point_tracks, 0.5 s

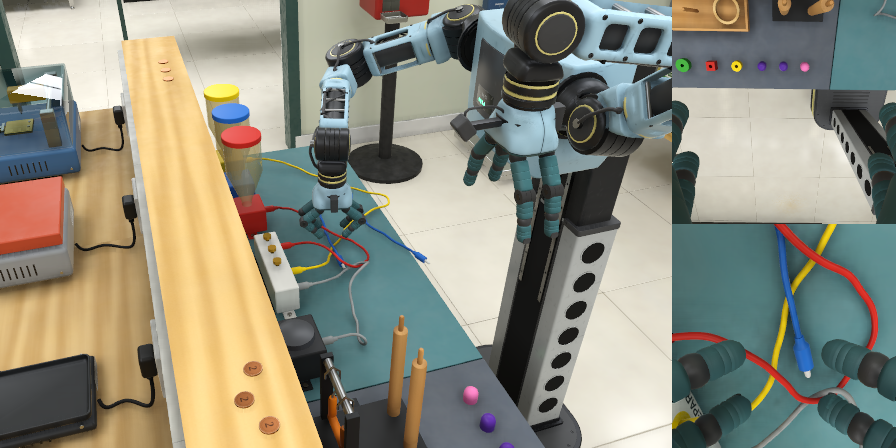R -9 23 1410, -1 82 57, 99 -5 9, 39, tips 19 -27 112, 19 27 112, -19 28 112, -19 -27 112. L 215 -30 803, -1 82 57, -32 -55 78, 112, tips 19 66 131, 19 -66 131, -19 -66 131, -19 66 131. Base. Camera 1690, 1 -82 -57
0: (331.1, 186.5, 1.342)
1: (317.3, 234.2, 1.407)
2: (344.0, 232.8, 1.412)
3: (0.019, -0.027, 0.112)
4: (0.019, 0.027, 0.112)
5: (-0.019, 0.028, 0.112)
6: (-0.019, -0.027, 0.112)
10: (524.5, 110.5, 0.734)
11: (481.6, 173.4, 0.854)
12: (537.2, 228.4, 0.751)
13: (0.019, 0.066, 0.131)
14: (0.019, -0.066, 0.131)
15: (-0.019, -0.066, 0.131)
16: (-0.019, 0.066, 0.131)
base: (0.000, 0.000, 0.000)

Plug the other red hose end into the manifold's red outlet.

0: (337.0, 189.8, 1.342)
1: (323.8, 239.1, 1.402)
2: (348.9, 233.9, 1.419)
3: (0.019, -0.028, 0.112)
4: (0.019, 0.028, 0.112)
6: (-0.019, -0.028, 0.112)
10: (524.3, 110.6, 0.734)
11: (481.4, 173.5, 0.854)
12: (537.1, 228.5, 0.751)
